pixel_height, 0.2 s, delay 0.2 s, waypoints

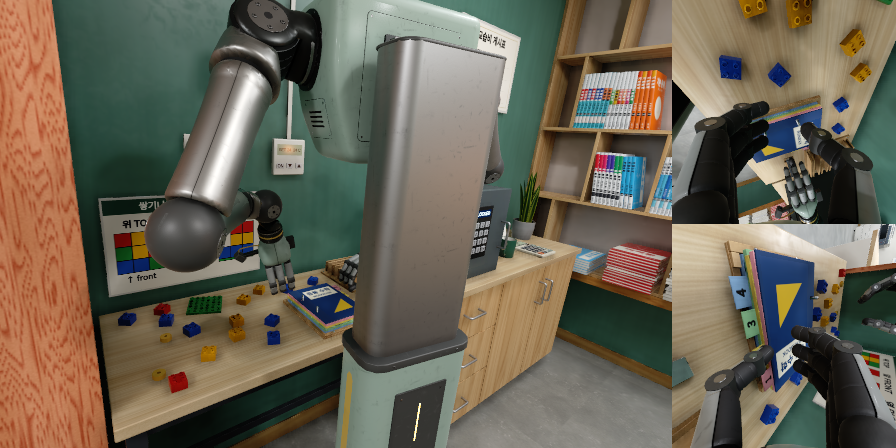R 76 456 1001, -63 60 -49, -48 -80 -36, 20, tips 0 -21 145, 23 17 147, 0 17 147, -23 17 147. L -123 394 849, 12 94 33, -37 -27 89, 36, tips 0 29 144, 23 -25 146, 0 -25 146, -23 -25 146. Base. Camera 534, 2 26 97, 100 -7 0

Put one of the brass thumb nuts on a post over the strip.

R353275097509486496499t500502500i500500500m500500500r500500500 L279280140500500500503t500501501i500497501m500497501r500497501 B500500500
